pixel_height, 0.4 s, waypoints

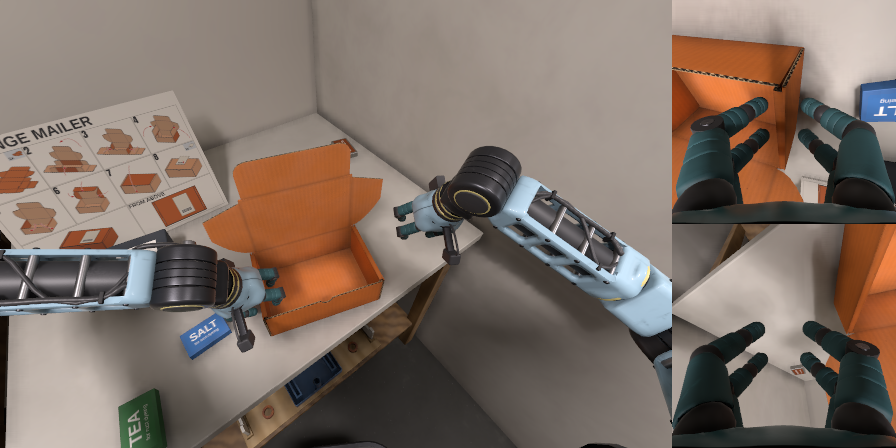R 160 431 381, -11 88 45, -99 -6 -13, 35, tips 18 -26 131, 19 26 131, -19 25 131, -19 -26 131. L -141 495 259, 15 92 37, -91 28 -31, 30, tips 18 24 131, 19 -23 131, -19 -23 131, -19 23 131. Base. Head -6 48. Camera 566, 0 75 67, 100 0 0

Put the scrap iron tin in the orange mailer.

R416224136500500500499t500500500i500500500m500500500r500499500 L251289130500500500510t500505500i500494500m500495500r500505500 B500500500 E500500
